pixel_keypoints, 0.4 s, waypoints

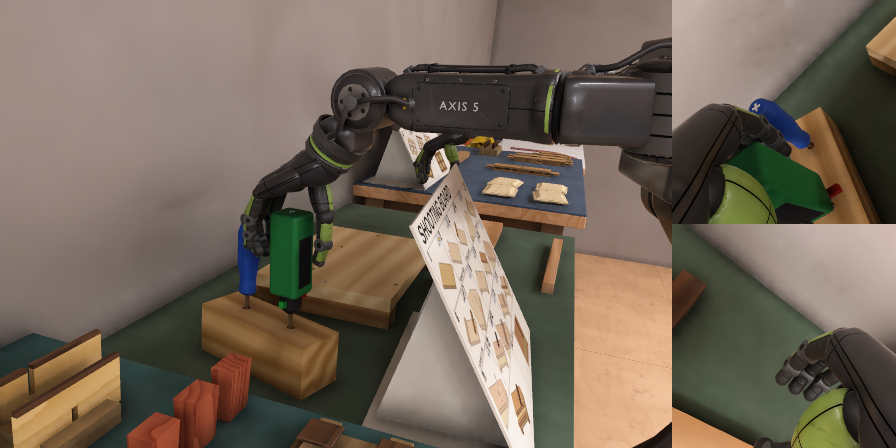R 243 -106 1460, -7 96 27, -91 -17 37, 47, tips 15 15 124, 21 78 125, 4 78 125, -12 78 122, -28 80 109. L -52 32 760, -4 96 27, 85 17 -50, 57, tips 15 -11 124, 21 -83 126, 4 -83 125, -12 -84 121, -28 -86 110. Base. Camera 408, 7 -96 -26

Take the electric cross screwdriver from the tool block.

R603360500612437499583431501t500500500i500500500m500500500r500500500l500500501 L460404502478551507438536498t500494500i500508500m500508500r500508500l500507500 B501499500
